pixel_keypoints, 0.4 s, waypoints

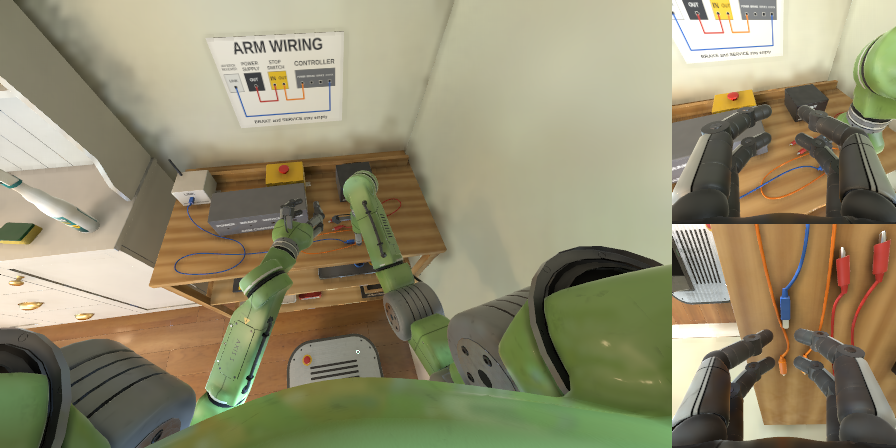R 92 40 789, 11 53 84, -12 -84 54, 23, tips 19 -19 146, 18 19 146, -18 19 147, -18 -19 147. L -79 -40 610, 20 -61 77, 98 18 -11, 28, tips 18 23 147, 18 -22 147, -18 -23 146, -18 22 146. Base. Camera 740, 0 -53 -84

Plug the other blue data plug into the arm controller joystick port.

R524496544525527543523516535t500500500i500500500m500500500r500500500 L455520500480479500461474501t500500500i500500500m500500500r500500500 B500500500
